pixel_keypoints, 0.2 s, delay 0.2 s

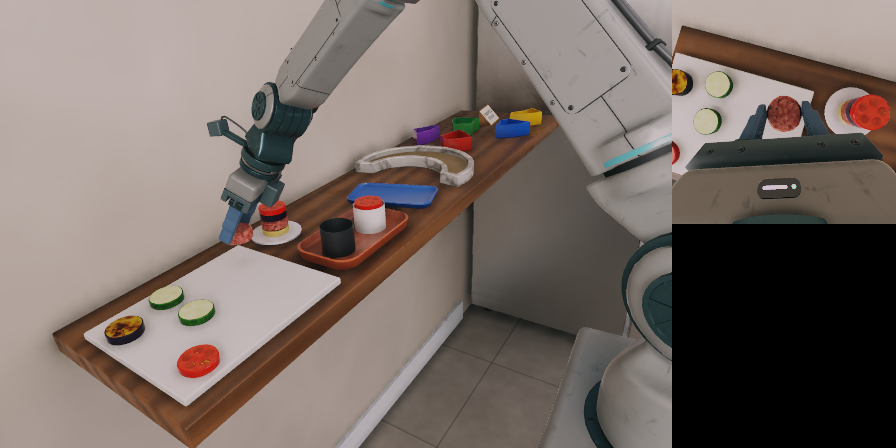R -168 6 814, -41 75 51, 28 -43 86, 50. Camera 414, -10 -90 -43

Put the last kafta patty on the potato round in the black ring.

R466397475431498488450473481
